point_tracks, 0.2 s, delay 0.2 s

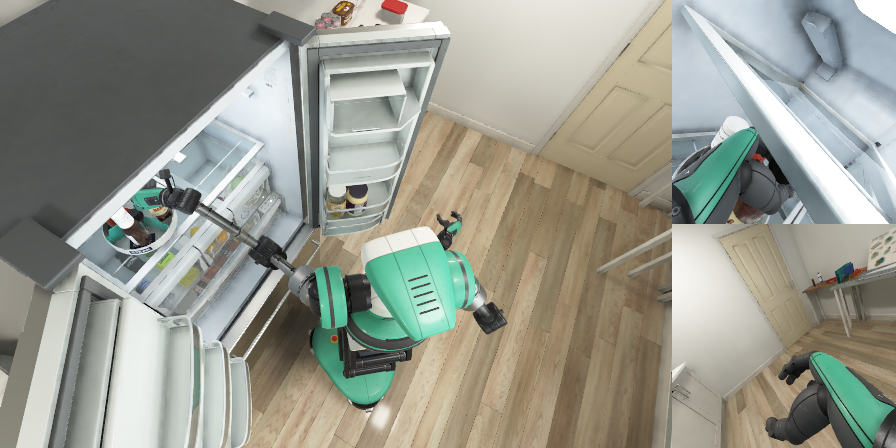R 512 -40 1631, -16 -58 80, 99 -11 11, 54, tips 15 12 124, 24 81 125, 7 82 125, -10 40 66, -21 39 60. L -632 -139 1117, -56 -58 60, 82 -48 30, 5, tips 13 -31 122, 22 -53 124, 6 -49 123, -11 -43 56, -22 -42 51. Base. Camera 1615, 4 -48 -87
0: (456.3, 229.8, 1.535)
1: (437.5, 215.3, 1.627)
2: (452.7, 213.5, 1.635)
3: (0.015, 0.012, 0.124)
4: (0.024, 0.081, 0.125)
5: (0.007, 0.082, 0.125)
6: (-0.010, 0.040, 0.066)
7: (-0.021, 0.039, 0.060)
10: (145.1, 199.5, 1.045)
11: (140.2, 177.5, 1.121)
12: (132.4, 181.0, 1.113)
13: (0.013, -0.031, 0.122)
14: (0.022, -0.053, 0.124)
15: (0.006, -0.049, 0.123)
16: (-0.011, -0.043, 0.056)
17: (-0.022, -0.042, 0.051)
base: (0.000, 0.000, 0.000)

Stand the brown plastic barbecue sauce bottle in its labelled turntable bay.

0: (456.4, 229.8, 1.535)
1: (437.6, 215.3, 1.627)
2: (452.8, 213.5, 1.636)
3: (0.015, 0.013, 0.124)
10: (144.6, 203.0, 1.068)
11: (140.5, 182.0, 1.146)
12: (134.3, 184.7, 1.140)
13: (0.019, -0.055, 0.114)
14: (0.020, -0.039, 0.118)
15: (0.005, -0.042, 0.119)
